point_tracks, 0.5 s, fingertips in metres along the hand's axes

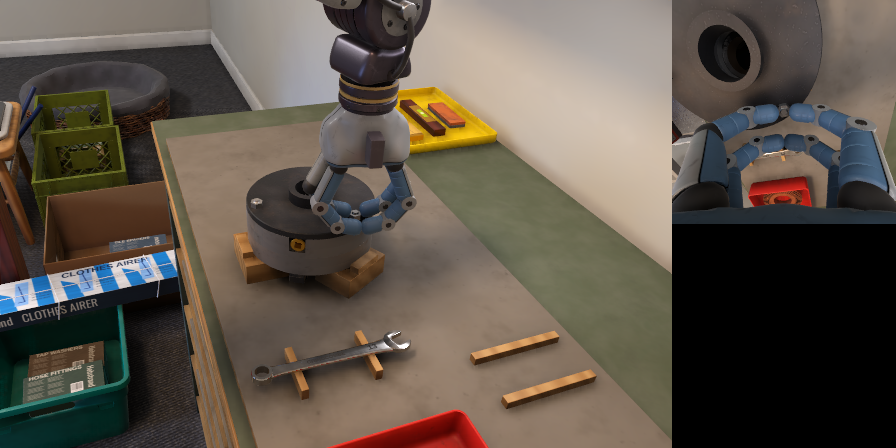R 25 1 678, -5 82 56, 98 -6 17, 10, tips 18 -12 131, 18 13 131, -18 7 130, -18 -8 130. Base. Camera 483, 4 -83 -56
0: (364.4, 129.1, 0.610)
1: (344.2, 224.6, 0.675)
2: (369.1, 223.0, 0.680)
3 thumb: (0.018, -0.012, 0.131)
4 index: (0.018, 0.013, 0.131)
5 middle: (-0.018, 0.007, 0.130)
6 ring: (-0.018, -0.008, 0.130)
base: (0.000, 0.000, 0.000)

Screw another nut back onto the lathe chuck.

0: (377.0, 124.4, 0.621)
1: (364.1, 226.8, 0.674)
2: (371.4, 210.1, 0.704)
3 thumb: (0.018, -0.016, 0.131)
4 index: (0.018, 0.017, 0.130)
5 middle: (-0.018, 0.015, 0.130)
6 ring: (-0.018, -0.015, 0.130)
